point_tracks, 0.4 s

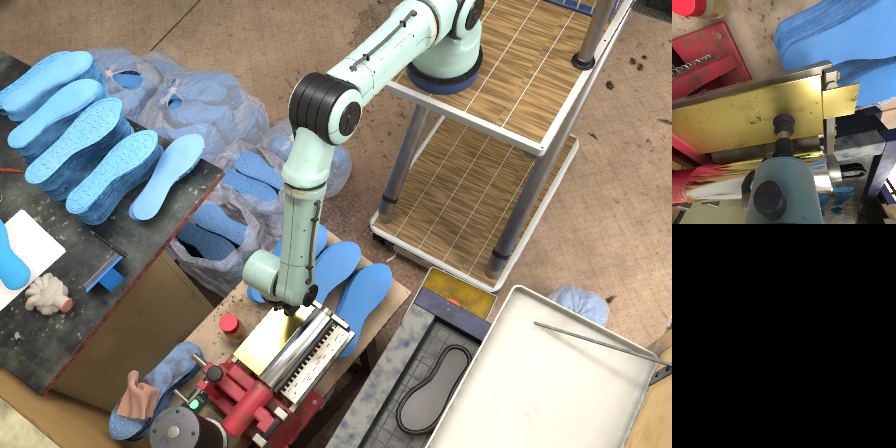R -108 201 1345, 16 52 84, 64 -71 31, 40. Camera 1475, -10 -46 -88
0: (275.4, 288.4, 1.244)
1: (279.4, 320.2, 1.336)
2: (296.6, 300.6, 1.355)

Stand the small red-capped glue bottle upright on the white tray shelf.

0: (248.7, 276.4, 1.252)
1: (248.1, 310.6, 1.339)
2: (267.8, 293.7, 1.361)
